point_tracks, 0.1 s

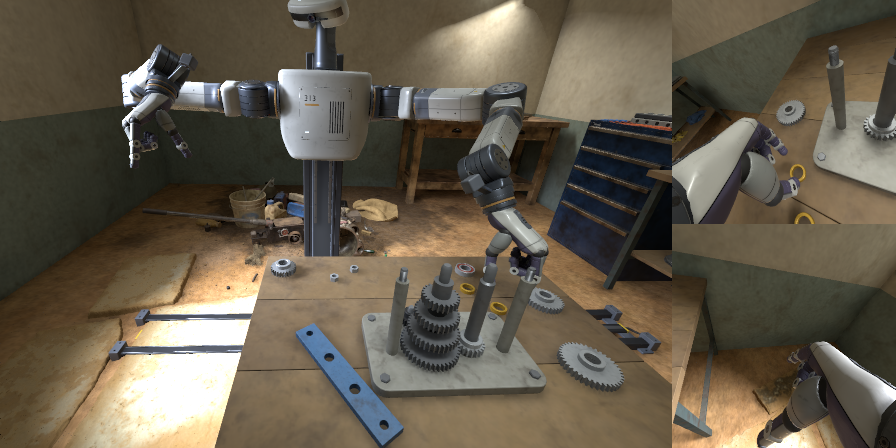R -375 -143 647, 26 93 24, -52 35 -78, 72, tips 15 -12 123, 15 106 124, 7 44 75, -10 40 66, -22 39 60. L 313 111 551, -17 94 28, -73 -31 60, 21, tips 15 -21 124, 15 -72 126, 6 -44 74, -10 -40 66, -21 -39 60. Base. Camera 386, 3 -90 -43
0: (137.7, 99.1, 0.618)
1: (180.9, 153.1, 0.682)
2: (139.1, 160.6, 0.611)
3: (0.015, -0.012, 0.123)
4: (0.015, 0.106, 0.124)
5: (0.007, 0.044, 0.075)
6: (-0.010, 0.040, 0.066)
7: (-0.022, 0.039, 0.060)
10: (528.5, 221.8, 0.517)
11: (493.6, 278.8, 0.563)
12: (517.8, 288.6, 0.538)
13: (0.015, -0.021, 0.124)
14: (0.015, -0.072, 0.126)
15: (0.006, -0.044, 0.074)
16: (-0.010, -0.040, 0.066)
17: (-0.021, -0.039, 0.060)
base: (0.000, 0.000, 0.000)

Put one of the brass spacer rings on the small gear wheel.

0: (137.7, 99.2, 0.618)
1: (180.9, 153.1, 0.682)
2: (139.1, 160.7, 0.611)
5: (0.006, 0.044, 0.075)
6: (-0.010, 0.040, 0.067)
7: (-0.021, 0.039, 0.060)
10: (526.4, 228.8, 0.521)
11: (492.0, 284.7, 0.568)
12: (515.8, 294.7, 0.543)
13: (0.015, -0.022, 0.124)
17: (-0.021, -0.039, 0.059)
